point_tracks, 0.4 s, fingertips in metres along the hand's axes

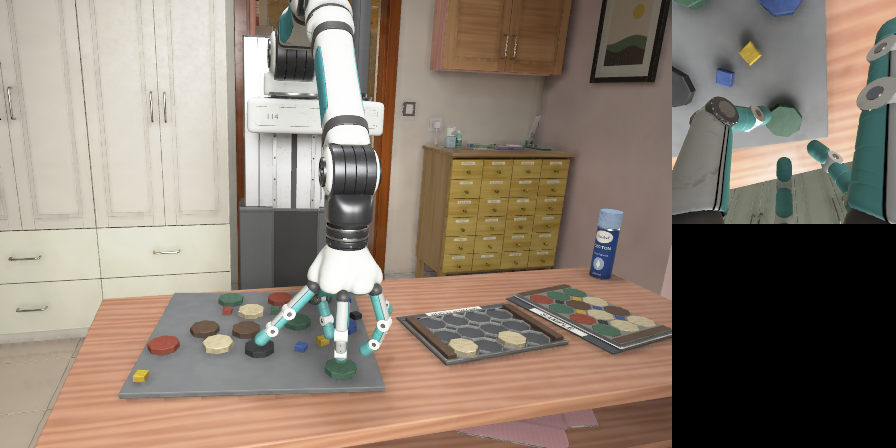R 9 173 727, -4 97 25, 53 23 -81, 54, tips 0 -35 146, 111 -36 130, 20 28 146, -20 28 146, -113 -37 129. Base. Camera 412, 4 -97 -26
0: (344.7, 263.1, 0.696)
1: (328.2, 329.6, 0.757)
2: (355.5, 351.1, 0.697)
3 thumb: (0.000, -0.035, 0.146)
4 index: (0.111, -0.036, 0.130)
5 middle: (0.020, 0.028, 0.146)
6 ring: (-0.020, 0.028, 0.146)
7 little: (-0.113, -0.037, 0.129)
base: (0.000, 0.000, 0.000)

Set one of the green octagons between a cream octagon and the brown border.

0: (344.2, 280.2, 0.704)
1: (327.6, 344.7, 0.764)
2: (354.9, 367.2, 0.704)
4 index: (0.113, -0.037, 0.129)
5 middle: (0.020, 0.029, 0.146)
7 little: (-0.112, -0.037, 0.130)
